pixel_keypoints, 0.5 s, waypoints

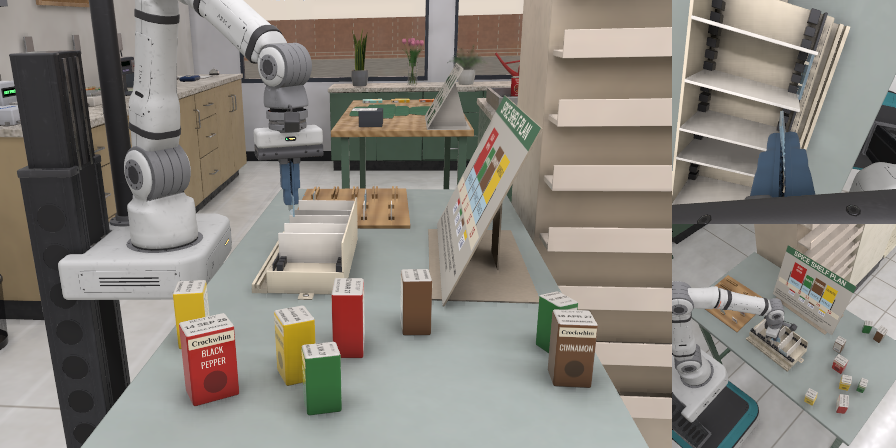R -79 -47 1113, 2 95 30, -97 10 -23, 2. Base. Camera 418, -2 -95 -30

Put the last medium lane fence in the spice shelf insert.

R452366505459467504450468505
